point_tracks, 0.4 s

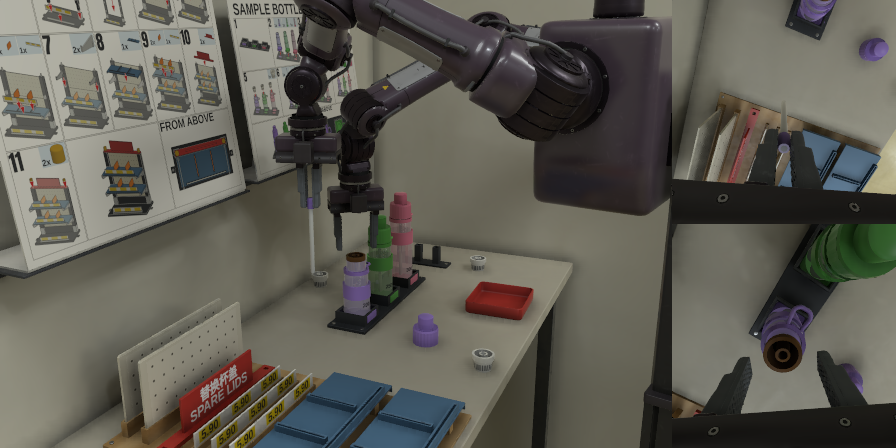R 42 40 1472, 3 96 28, 99 -7 14, 61. L -47 -43 1278, 2 96 28, 98 4 -21, 11. Base. Camera 632, -3 -96 -28
0: (354.3, 186.1, 1.438)
1: (336.1, 243.3, 1.467)
2: (374.3, 240.5, 1.478)
10: (307.1, 133.9, 1.244)
11: (317.8, 199.8, 1.275)
12: (301.1, 199.3, 1.281)
base: (0.000, 0.000, 0.000)

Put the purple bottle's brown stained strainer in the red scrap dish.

0: (353.8, 196.3, 1.445)
1: (335.7, 253.0, 1.473)
2: (373.7, 250.2, 1.485)
10: (306.9, 134.0, 1.245)
11: (316.9, 199.8, 1.275)
12: (301.7, 199.4, 1.281)
